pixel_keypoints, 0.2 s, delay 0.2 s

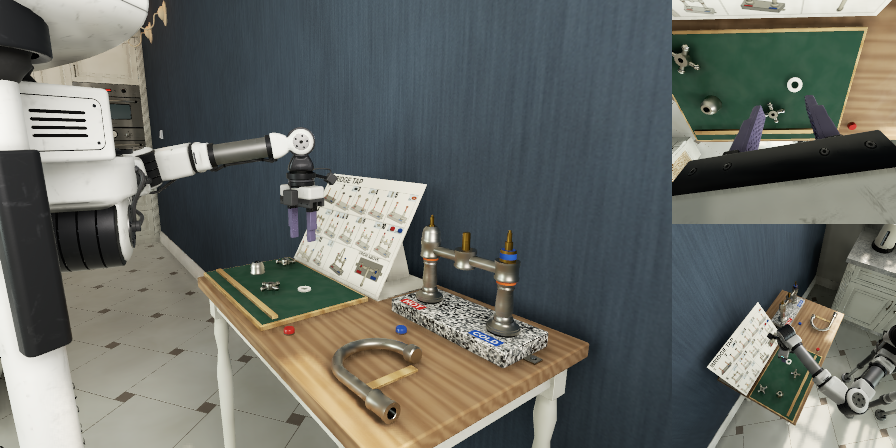R -82 26 990, 1 98 20, 71 14 -69, 53. Base. Camera 372, -1 -98 -20

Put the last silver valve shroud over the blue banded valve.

R437459567429523561448530569 B500500500
